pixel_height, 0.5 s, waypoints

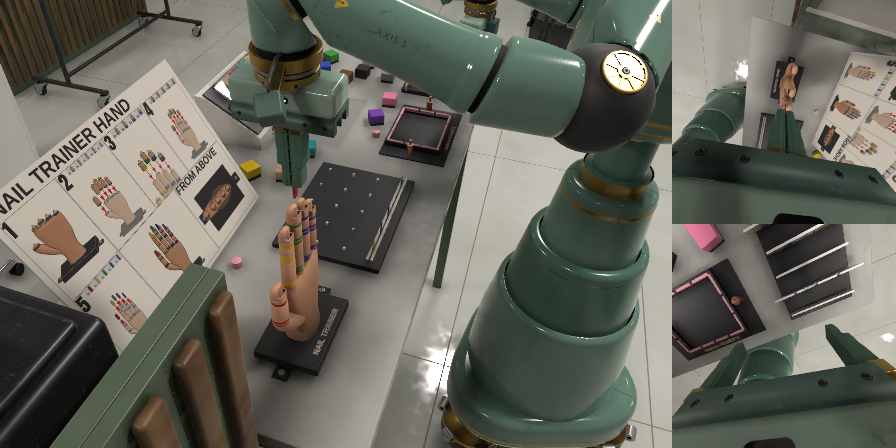R 311 586 1208, 0 100 0, 49 0 87, 110. L -43 376 506, 1 100 1, -94 1 33, 1. Base. Camera 693, 1 67 75, 100 -1 0

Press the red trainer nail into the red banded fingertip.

R468064107 L278233261499500501499 B500500500
